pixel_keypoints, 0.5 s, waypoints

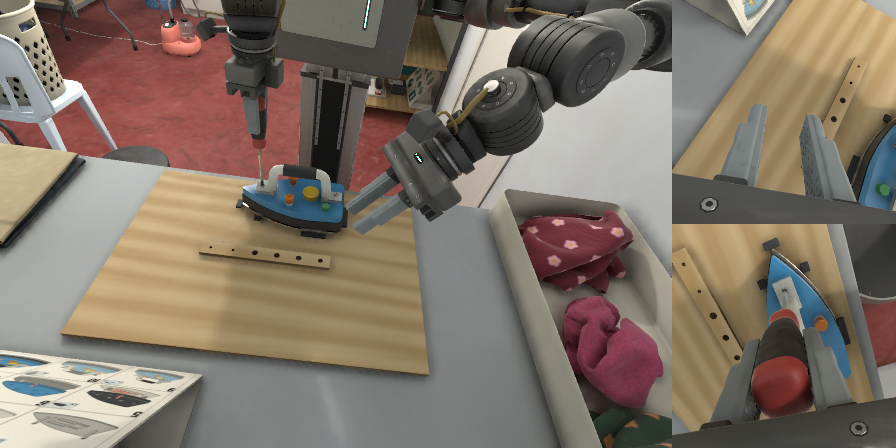R -142 -186 598, -12 65 75, 21 -72 66, 29. L 33 -12 452, -76 55 36, -26 -75 61, 26. Camera 1367, 11 -65 -75

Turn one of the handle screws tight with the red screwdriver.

R415240496414345516425341477 L598406499
